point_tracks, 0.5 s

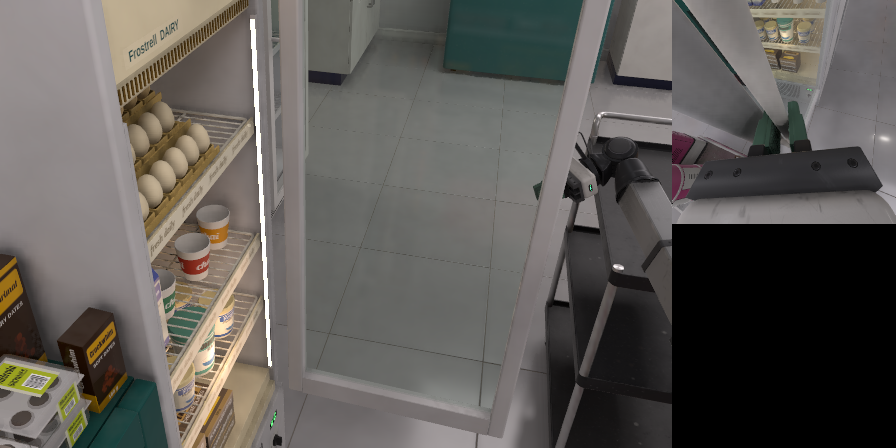R 453 -66 1447, -90 43 6, -21 -55 81, 14. Camera 1821, 2 -83 -56
0: (592.1, 169.2, 1.441)
1: (545.4, 197.1, 1.434)
2: (538.2, 189.2, 1.461)

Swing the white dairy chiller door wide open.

0: (580.8, 145.2, 1.534)
1: (537.2, 171.5, 1.526)
2: (531.3, 165.8, 1.548)
